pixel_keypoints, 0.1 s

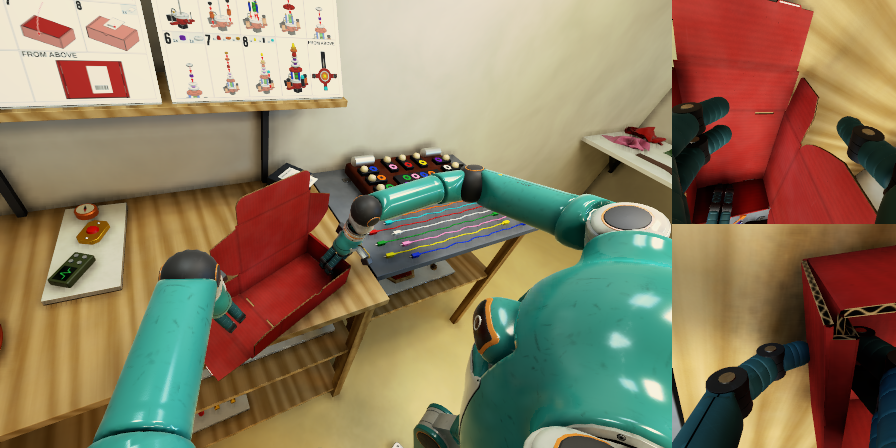R 3 109 901, -28 60 75, -73 37 -57, 5, tips 0 11 139, 12 33 146, -12 34 146. L -240 158 631, -21 38 90, -76 -64 9, 79, tips 0 49 146, 12 -48 147, -12 -48 147. Base. Camera 701, 15 -73 -66

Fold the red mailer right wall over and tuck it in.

R513520499502554496498558502t500500499i500500501m500500501 L369601500365598499393637502t500488500i500512500m500512500 B500500500
